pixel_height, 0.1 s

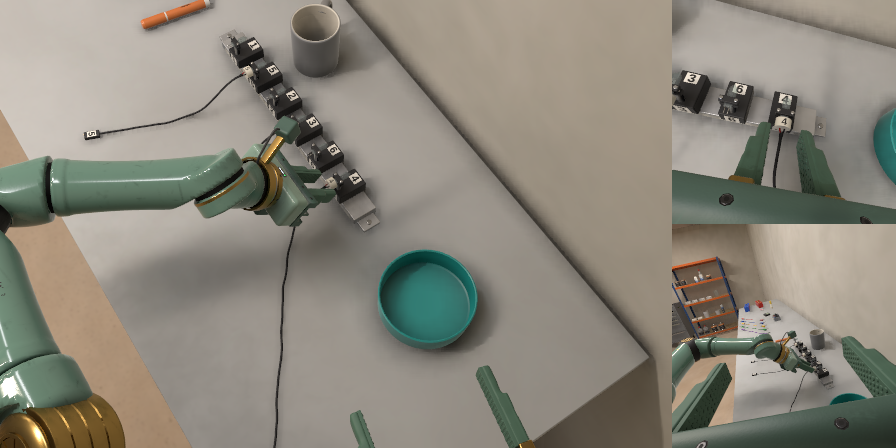R 91 701 174, -33 7 94, 94 -1 34, 110. L -5 1010 566, 59 71 38, 55 0 -84, 28. Camera 1088, 2 89 45, 100 -2 0

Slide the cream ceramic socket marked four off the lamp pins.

R423403387500500500500 L322184067500500500500
